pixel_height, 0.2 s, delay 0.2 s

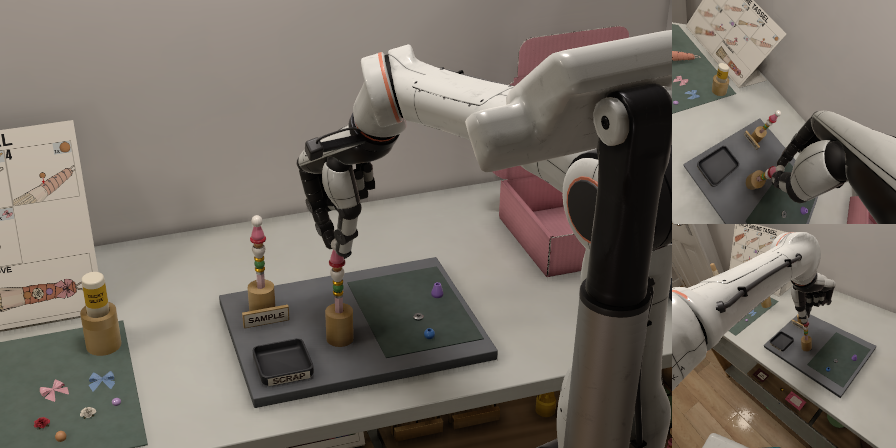R -20 828 1319, 5 100 -7, -54 9 84, 0, tips 21 51 176, 23 80 178, 9 64 89, -15 61 80, -31 60 72. Camera 1016, -1 52 85, 100 3 0

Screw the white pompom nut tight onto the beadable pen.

R336239187500529499501t509534486i506469486m500500500r500500500l501500500
